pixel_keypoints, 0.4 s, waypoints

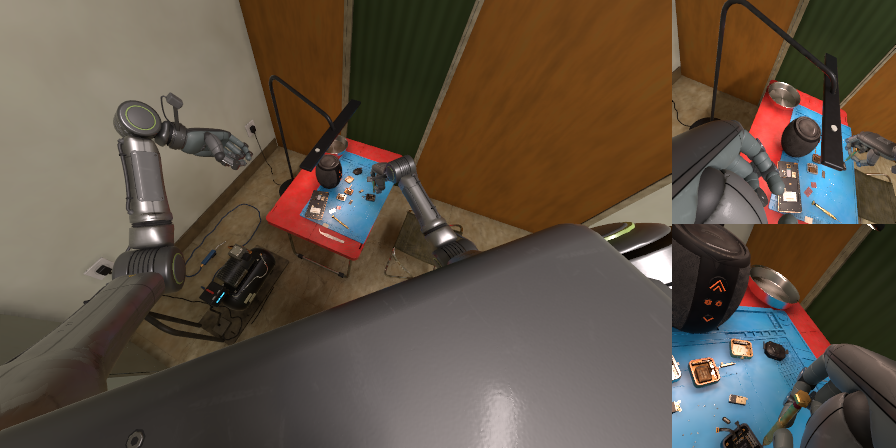R 172 -157 968, 0 52 85, -17 -84 51, 0, tips 22 44 127, 23 64 129, 8 54 74, -12 51 67, -26 50 60. L -252 -175 649, 74 57 35, -8 59 -80, 11, tips 21 -35 128, 21 -76 130, 8 -51 88, -12 -48 78, -26 -46 71. Camera 804, 0 -52 -85

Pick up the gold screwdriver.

R544415502539449498539441505t501508496i501492496m500499500r500500500l501499501 L374365500410413495415405505t500500499i500500500m500500500r500500500l500500499
